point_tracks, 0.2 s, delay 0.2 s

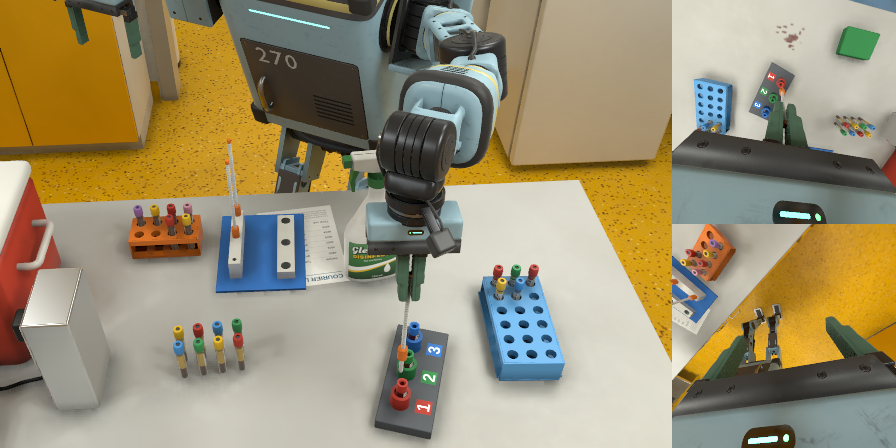R -416 -331 1334, 0 74 67, -91 -29 31, 110. L 93 84 932, 1 82 57, -100 2 -2, 5. Base. Camera 960, 0 -74 -67
0: (93.3, -20.8, 1.253)
1: (136.8, 50.0, 1.313)
2: (79.3, 35.1, 1.354)
10: (412.9, 210.5, 0.864)
11: (398.2, 288.9, 0.932)
12: (417.6, 288.4, 0.932)
base: (0.000, 0.000, 0.000)

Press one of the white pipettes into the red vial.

0: (93.2, -20.8, 1.253)
1: (136.8, 50.0, 1.314)
2: (79.3, 35.1, 1.354)
10: (416.2, 215.4, 0.862)
11: (403.2, 293.8, 0.929)
12: (419.2, 293.4, 0.930)
